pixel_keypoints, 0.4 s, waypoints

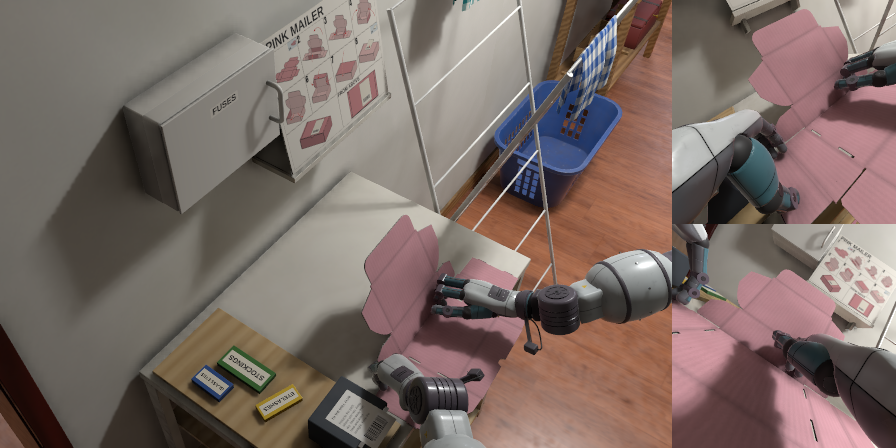R 277 210 1627, -43 41 80, -75 -66 -6, 0, tips 84 118 98, 34 100 130, 7 105 137. L 138 354 1443, 8 59 80, 62 60 -50, 63, tips 22 -18 153, 30 -101 155, 5 -101 155. Base. Camera 2094, 0 -69 -73

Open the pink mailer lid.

R653593464631631465624623467t500500500i499501501m500499500 L565720501579779501551732502t499505500i500500500m500501500
